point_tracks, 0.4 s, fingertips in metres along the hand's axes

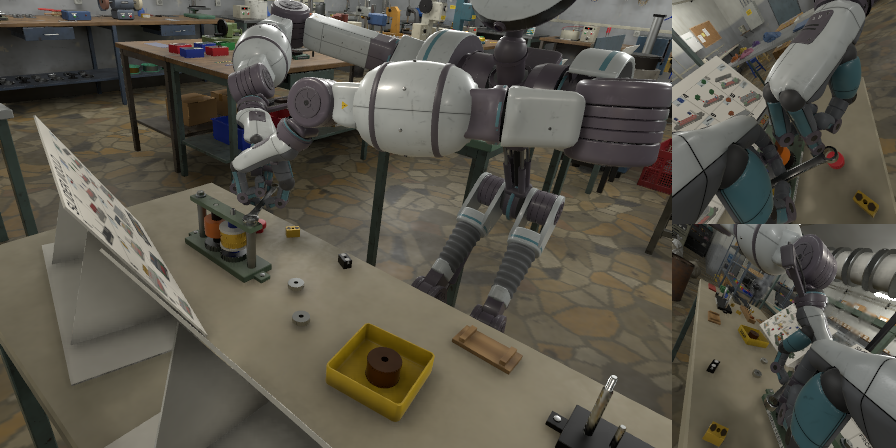R -152 -80 966, -1 99 15, 18 15 -97, 0, tips 30 55 100, 26 60 154, 8 55 93. L -146 -31 909, -2 87 50, 99 8 -9, 0, tips 25 -43 133, 28 -72 134, 9 -56 79. Base. Camera 514, 7 -88 -47
0: (262.4, 127.2, 0.948)
1: (263.2, 184.8, 0.975)
2: (263.5, 185.4, 0.956)
3 thumb: (0.030, 0.055, 0.100)
4 index: (0.026, 0.060, 0.154)
5 middle: (0.008, 0.055, 0.093)
10: (257.6, 150.3, 0.850)
11: (266.3, 207.8, 0.908)
12: (256.4, 207.0, 0.910)
13 thumb: (0.025, -0.043, 0.133)
14 index: (0.028, -0.072, 0.134)
15 middle: (0.009, -0.056, 0.079)
base: (0.000, 0.000, 0.000)

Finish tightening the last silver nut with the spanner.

0: (280.2, 128.3, 0.946)
1: (278.7, 186.0, 0.973)
2: (278.1, 186.6, 0.953)
3 thumb: (0.030, 0.055, 0.099)
4 index: (0.026, 0.058, 0.153)
5 middle: (0.008, 0.054, 0.094)
10: (264.4, 151.0, 0.846)
11: (272.9, 209.0, 0.903)
12: (263.6, 207.5, 0.908)
13 thumb: (0.025, -0.052, 0.129)
14 index: (0.029, -0.063, 0.130)
